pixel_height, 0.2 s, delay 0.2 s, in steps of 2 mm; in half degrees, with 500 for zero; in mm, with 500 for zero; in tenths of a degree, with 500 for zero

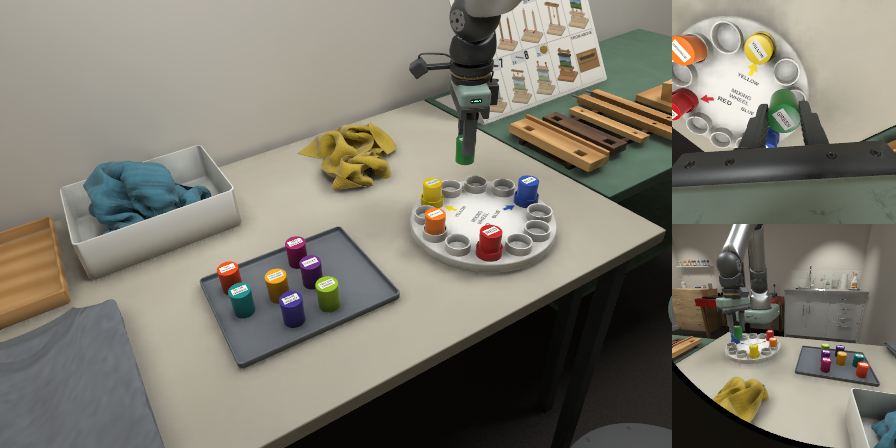R 193 473 850, 0 100 0, 2 0 100, 33. Base. Camera 1361, -5 60 80, 100 9 0

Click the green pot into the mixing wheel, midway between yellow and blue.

R478146436500500500490 B500500500
